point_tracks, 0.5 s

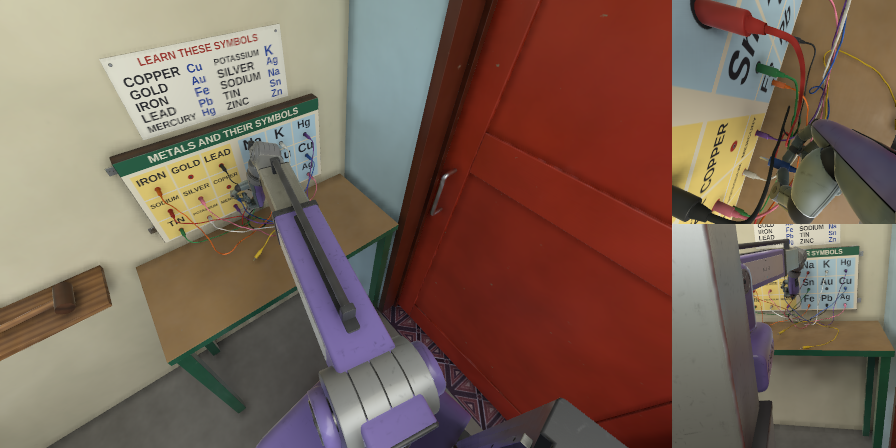R -319 -73 958, -87 41 27, 43 38 82, 0, tips 18 36 104, 19 58 104, 7 32 70, -8 29 65, -17 31 57. Base. Camera 855, 0 -67 -74
0: (265.6, 183.4, 0.926)
1: (232.9, 198.6, 0.950)
2: (237.3, 201.4, 0.966)
3: (0.018, 0.036, 0.104)
4: (0.019, 0.058, 0.104)
5: (0.007, 0.032, 0.070)
6: (-0.008, 0.029, 0.065)
7: (-0.017, 0.031, 0.057)
base: (0.000, 0.000, 0.000)

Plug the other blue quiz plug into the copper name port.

0: (261.9, 179.9, 0.941)
1: (229.8, 195.3, 0.965)
2: (234.2, 198.1, 0.981)
3: (0.018, 0.040, 0.101)
4: (0.020, 0.052, 0.101)
5: (0.007, 0.032, 0.072)
6: (-0.008, 0.029, 0.064)
7: (-0.017, 0.031, 0.059)
